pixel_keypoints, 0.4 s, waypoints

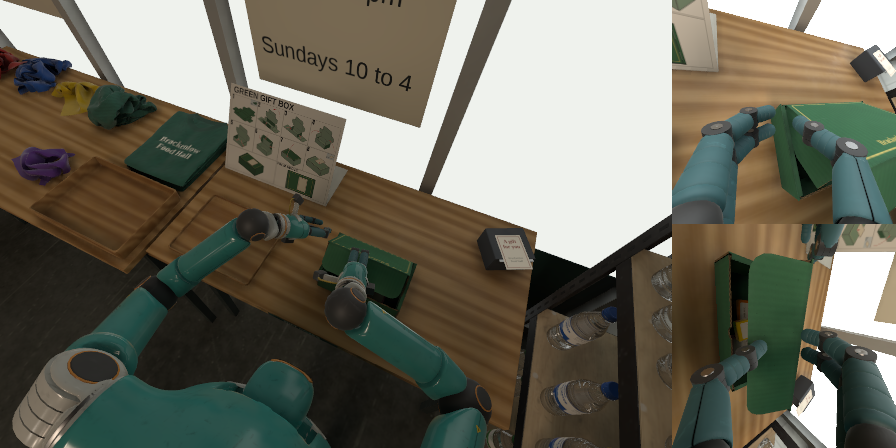R 52 106 784, 15 -16 97, 17 -97 -19, 37, tips 0 -28 146, 12 27 147, -12 27 147. L -39 12 902, 62 4 79, 74 32 -60, 19, tips 0 18 146, 12 -18 147, -12 -17 146. Base. Camera 904, 2 -56 -83

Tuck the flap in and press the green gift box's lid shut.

R515590501518582502522545500t500500499i500499500m500500500 L486483528518501519510497516t500500500i500500500m500500500
